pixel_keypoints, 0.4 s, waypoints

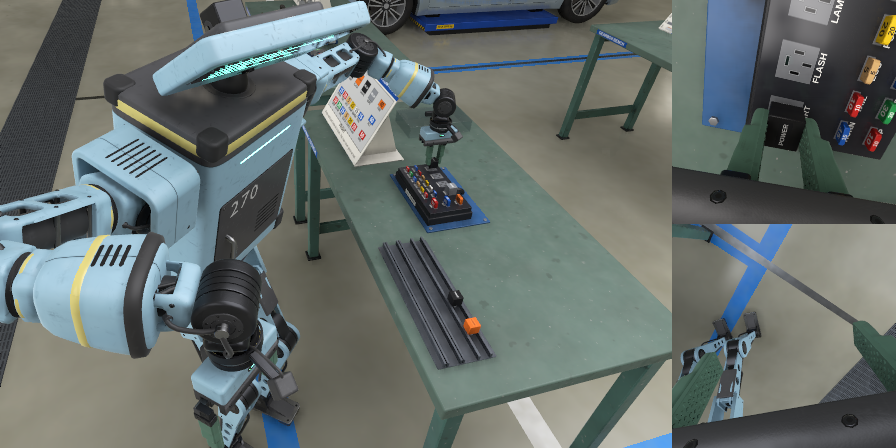R -126 245 670, -4 77 64, -47 55 -69, 110. L 327 -214 1644, -3 77 64, -96 15 -23, 27. Base. Camera 952, 4 -77 -64

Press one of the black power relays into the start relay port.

R399686500 L601362506592410507598408503 B500500500
